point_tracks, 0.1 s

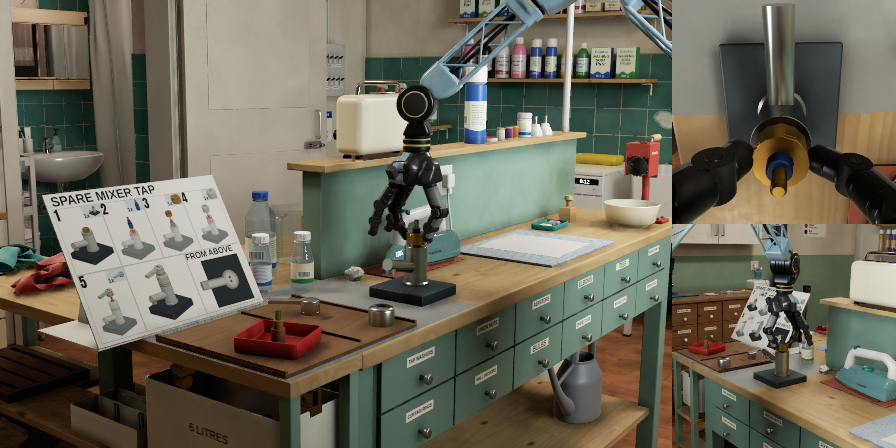R 174 16 1891, 0 99 17, -74 -12 67, 35, tips 0 -33 175, 30 95 176, 0 26 177, -30 99 175. Camera 482, 0 -99 -17
0: (415.2, 175.7, 1.870)
1: (424.4, 231.7, 1.872)
2: (404.3, 228.6, 1.909)
3: (0.000, -0.033, 0.175)
4: (0.030, 0.095, 0.176)
5: (0.000, 0.026, 0.177)
6: (-0.030, 0.099, 0.175)

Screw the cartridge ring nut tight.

0: (416.4, 175.8, 1.871)
1: (419.9, 231.7, 1.873)
2: (411.0, 228.7, 1.910)
3: (0.000, -0.008, 0.167)
5: (0.000, -0.013, 0.159)
